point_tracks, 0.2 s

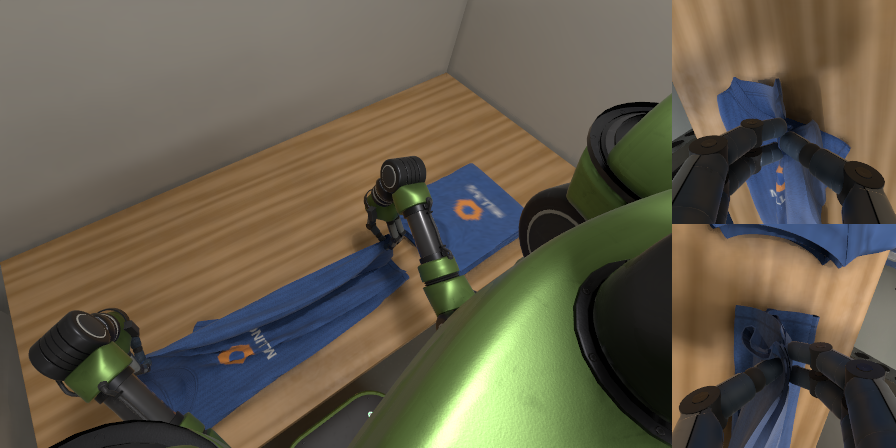R 130 46 989, 18 78 61, 73 30 -61, 1, tips 0 -8 142, 12 10 145, -12 9 144. L -392 275 765, 6 67 74, -32 -69 65, 0, tips 0 5 141, 12 -6 144, -12 -6 144. Base. Camera 1769, 3 -57 -82
0: (380.3, 203.5, 0.916)
1: (382.0, 239.4, 0.995)
2: (388.5, 242.1, 0.982)
3: (0.000, -0.008, 0.142)
4: (0.012, 0.010, 0.145)
5: (-0.012, 0.009, 0.144)
10: (109.5, 333.0, 0.676)
11: (139.7, 355.3, 0.772)
12: (139.6, 364.6, 0.759)
13: (0.000, 0.005, 0.141)
14: (0.012, -0.006, 0.144)
15: (-0.012, -0.006, 0.144)
base: (0.000, 0.000, 0.000)

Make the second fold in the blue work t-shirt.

0: (379.6, 206.4, 0.924)
1: (381.9, 242.3, 1.002)
2: (388.1, 244.8, 0.989)
3: (0.000, 0.013, 0.130)
4: (0.012, -0.009, 0.135)
5: (-0.012, -0.009, 0.136)
10: (110.6, 331.4, 0.682)
11: (140.6, 354.3, 0.777)
12: (140.3, 363.4, 0.764)
13: (0.000, -0.014, 0.130)
14: (0.012, 0.011, 0.135)
15: (-0.012, 0.011, 0.135)
